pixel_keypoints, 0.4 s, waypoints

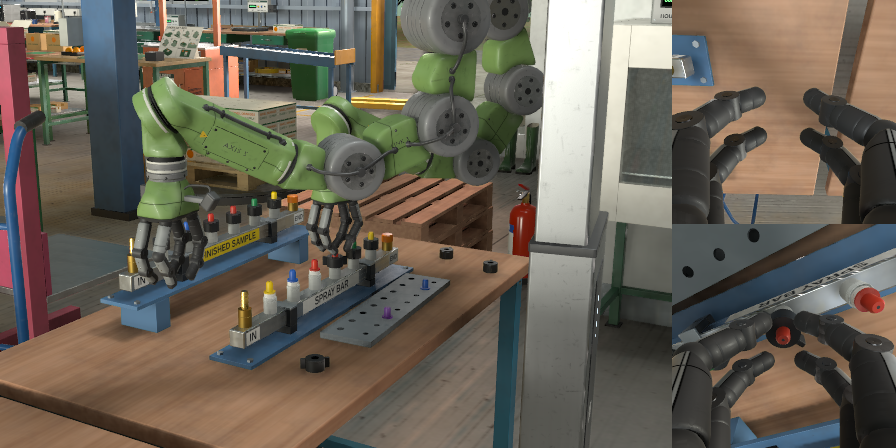R -2 43 1832, 0 97 26, -77 16 -61, 16, tips 18 -16 147, 18 16 146, -18 16 147, -18 -16 147. L -251 75 1396, 0 97 26, -50 22 -84, 28, tips 18 22 147, 18 -22 146, -18 -22 147, -18 22 147. Base. Camera 633, 0 -97 -26

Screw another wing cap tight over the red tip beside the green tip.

R498443500497526505499534495t500500500i500501500m500500500r500501500 L334457501325578499347565502t500501500i500501500m500500499r500500499 B500500500
